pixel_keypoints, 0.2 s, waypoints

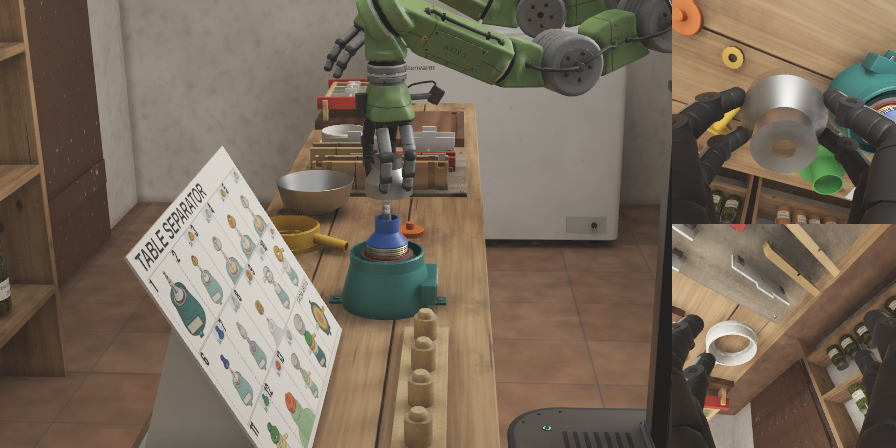R 52 -320 2193, -30 87 39, -79 0 -61, 126, tips 18 -71 146, 18 71 147, -18 71 147, -18 -71 147. L 82 -74 1622, 3 95 32, 23 31 -92, 59, tips 19 37 147, 18 -38 146, -18 -37 146, -18 37 147. Base. Camera 594, -3 -95 -32

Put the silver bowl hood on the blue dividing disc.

R541192500548277499497267501t500501501i500500500m500500500r500499500 L548307467557431471541416463t500489498i500517497m500517497r500483497 B500500500
